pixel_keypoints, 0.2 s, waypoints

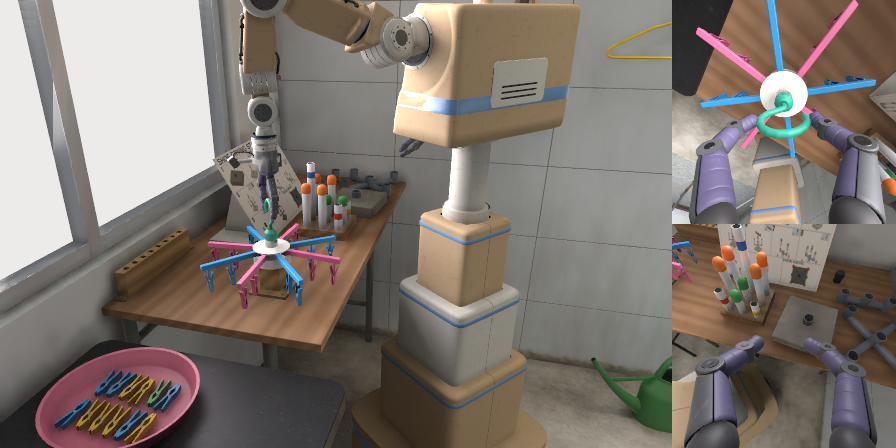R 225 -243 1671, -76 58 29, 6 -38 92, 46, tips 0 -32 146, 0 31 147. L -162 -37 1217, 1 93 38, -38 -34 86, 58, tips 0 37 145, 0 -38 146. Base. Camera 648, -1 -92 -38

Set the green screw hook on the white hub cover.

R595356500567394497566386503t500500500i500501499 L429404501432467506433486497t500503500i500498500 B500500500
